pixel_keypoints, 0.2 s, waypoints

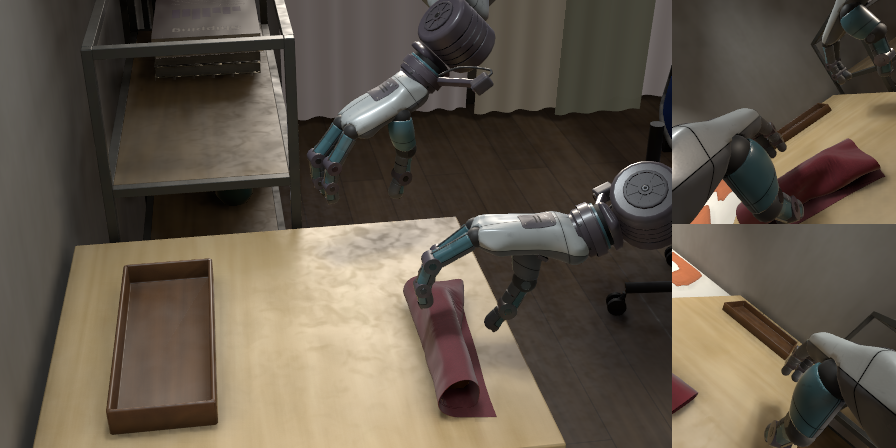R 40 -52 1384, -12 89 44, -94 4 -34, 79, tips 22 8 153, 30 108 154, 6 108 155. L 157 98 1202, -47 78 41, 88 39 26, 79, tips 22 -8 153, 30 -108 155, 5 -108 155. Camera 757, -2 -87 -49

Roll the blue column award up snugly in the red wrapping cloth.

R539328500558444500494446500t500500500i500500500m500500500 L659493494656627495586599502t500500500i500500500m500500500
